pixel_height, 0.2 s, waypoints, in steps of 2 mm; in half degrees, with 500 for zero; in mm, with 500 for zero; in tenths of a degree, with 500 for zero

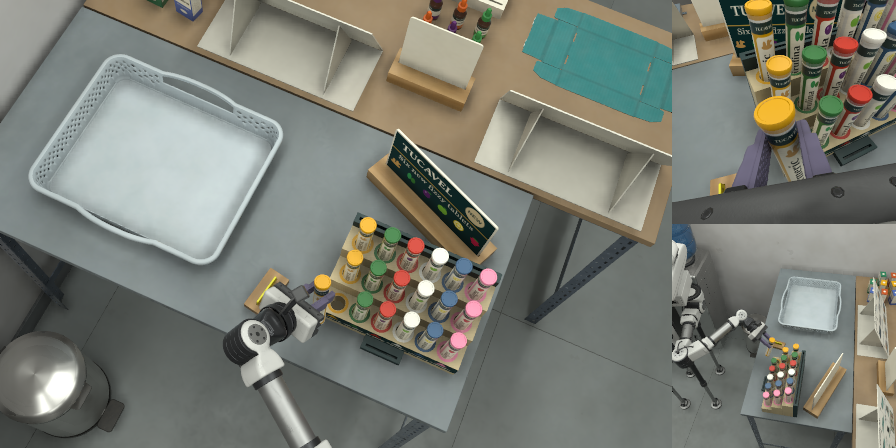R 75 1440 428, 60 55 58, 76 -16 -63, 28. Base. Camera 2494, 7 93 37, 100 -7 0

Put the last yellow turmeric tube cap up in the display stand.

R331299523511514502472 B500500500
